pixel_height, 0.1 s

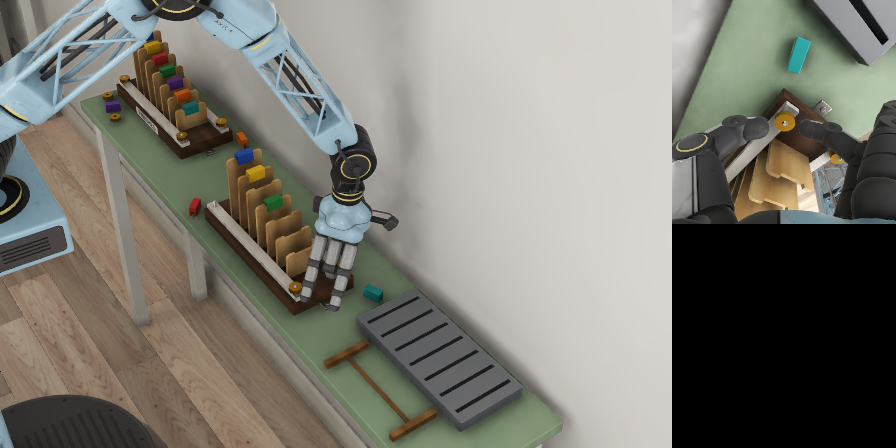R 10 1226 1366, -7 100 3, -34 0 -94, 34, tips 0 -30 158, 30 120 161, 0 28 160, -30 116 165. Base. Camera 1284, 0 63 77, 100 0 0

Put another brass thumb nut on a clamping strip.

R333251077500491499501t500500501i500504497m500500500r500504496
